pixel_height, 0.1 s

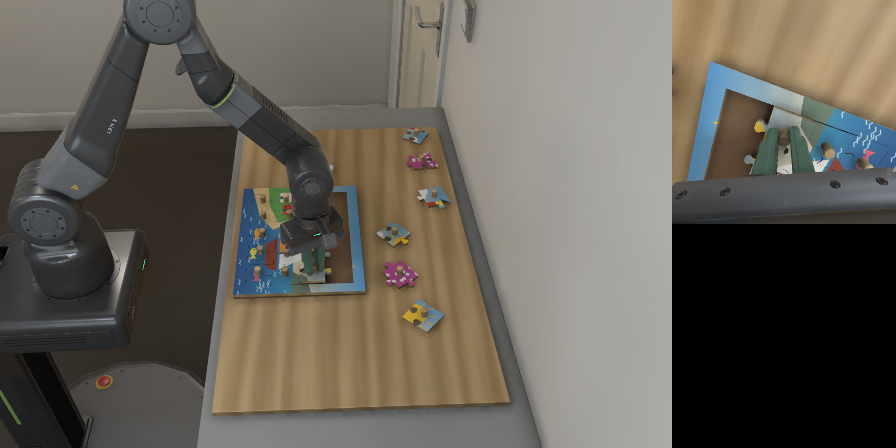R -49 927 897, 0 100 0, -88 0 -47, 12. Base. Camera 975, 0 67 74, 100 1 0

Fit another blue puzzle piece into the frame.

R313266045500500500488 B500500500
